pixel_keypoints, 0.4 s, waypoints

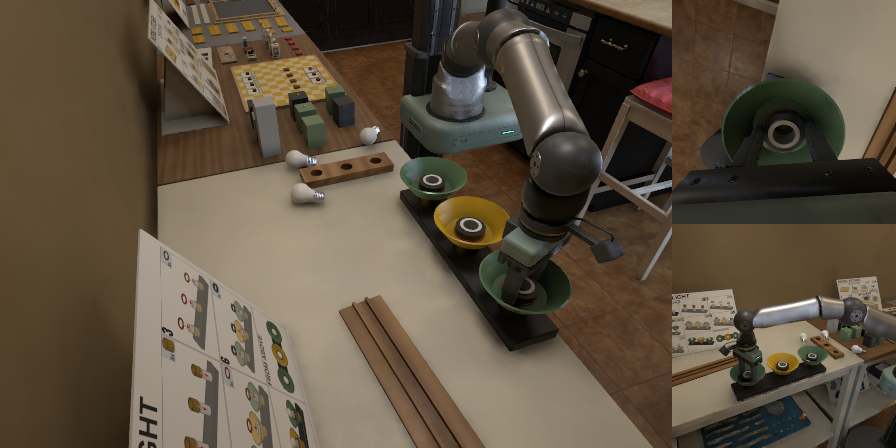R 288 95 682, 4 76 65, -78 43 -46, 51. Base. Camera 1424, -3 -76 -65

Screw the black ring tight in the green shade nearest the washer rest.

R703503500698569505667611494 B500500500
